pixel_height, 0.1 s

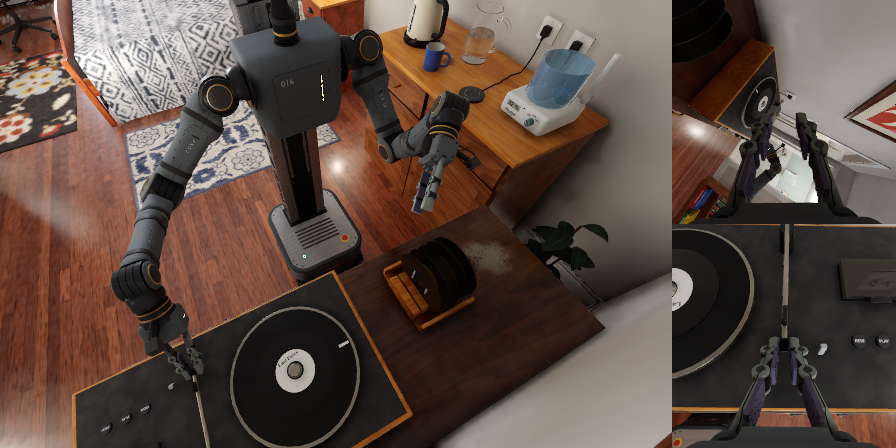R -335 716 96, 28 78 -56, -90 0 -44, 12. L 172 528 390, -32 37 -87, 22 -87 -45, 32. Camera 890, -2 84 54, 100 3 0

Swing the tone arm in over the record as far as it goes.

R198363178500510500497 L422202361500500500500
